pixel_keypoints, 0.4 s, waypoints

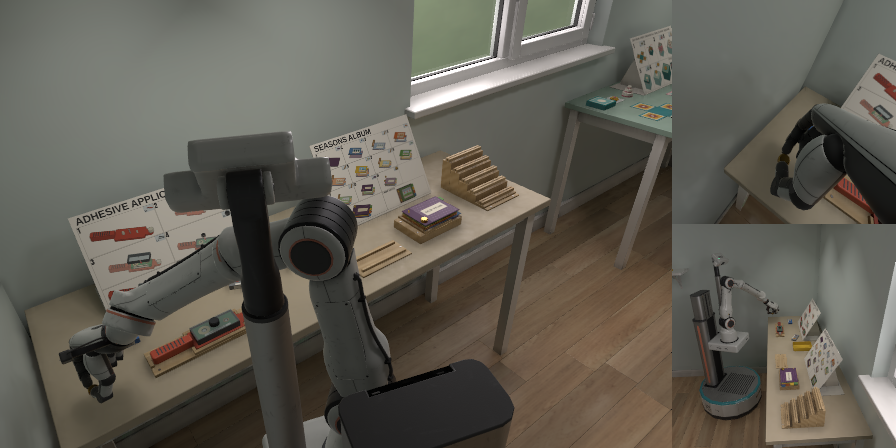R -516 355 1060, -14 92 37, -73 -35 59, 6, tips 24 46 155, 25 84 157, 9 62 94, -14 59 83, -31 58 75. Base. Camera 924, -4 -84 -54

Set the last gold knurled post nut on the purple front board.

R289617544291688546288681543t501505498i501495498m500501497r499501497l500501498 B500500500
